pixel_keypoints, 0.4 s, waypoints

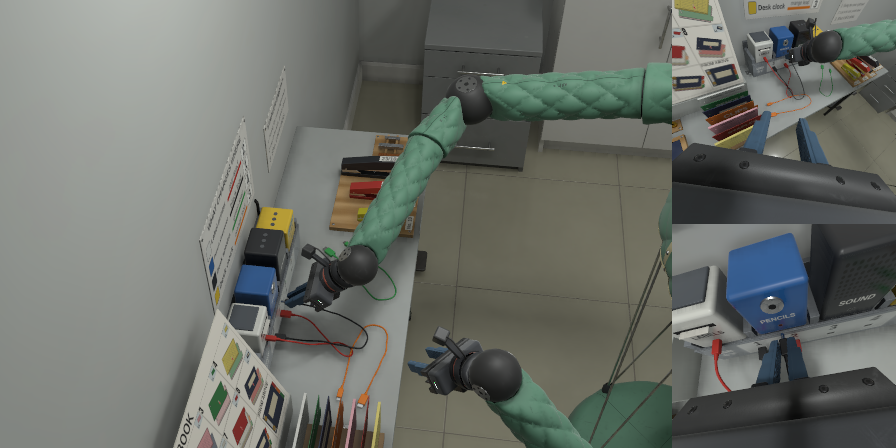R -100 172 2071, -70 40 59, 16 -72 68, 11. L 164 255 1701, -50 1 87, 76 -49 44, 36. Base. Camera 1724, -3 -69 -72

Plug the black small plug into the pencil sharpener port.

R490582501453615502454606499 L625713500 B500500500
